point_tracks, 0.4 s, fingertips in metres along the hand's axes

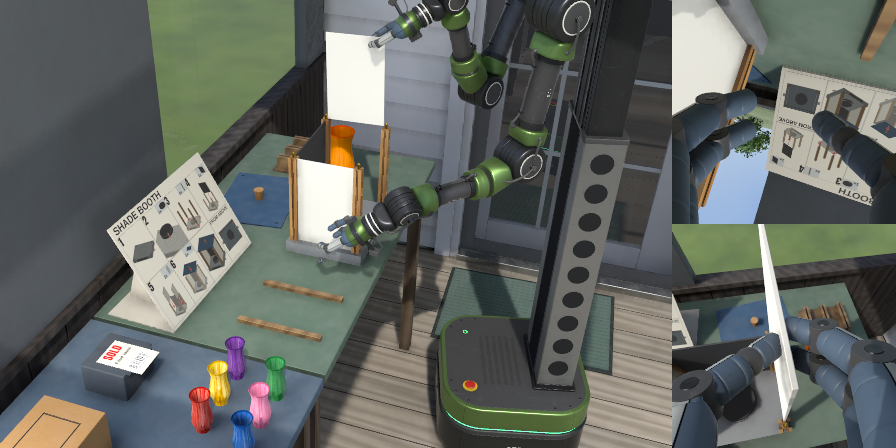R 103 -485 2158, -71 26 66, 44 -56 70, 0, tips 0 -8 144, 12 7 146, -12 6 147. L -18 36 2067, -62 16 77, -55 61 -57, 38, tips 0 28 145, 12 -27 146, -12 -27 147. Base. Camera 2123, 1 -84 -54
0: (407.9, 22.7, 2.079)
1: (372.0, 43.1, 2.151)
2: (375.1, 40.1, 2.164)
3 thumb: (0.000, -0.008, 0.144)
4 index: (0.012, 0.007, 0.146)
5 middle: (-0.012, 0.006, 0.147)
10: (358.4, 229.9, 1.975)
11: (321.9, 244.1, 2.050)
12: (334.3, 230.1, 2.083)
13 thumb: (0.000, 0.028, 0.145)
14 index: (0.012, -0.027, 0.146)
15 middle: (-0.012, -0.027, 0.147)
base: (0.000, 0.000, 0.000)

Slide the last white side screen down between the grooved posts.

0: (410.9, 29.8, 2.086)
1: (373.9, 48.2, 2.156)
2: (377.0, 45.2, 2.170)
3 thumb: (0.000, 0.015, 0.131)
4 index: (0.012, -0.012, 0.136)
5 middle: (-0.012, -0.014, 0.136)
10: (358.3, 229.9, 1.975)
11: (321.8, 244.1, 2.050)
12: (334.3, 230.1, 2.083)
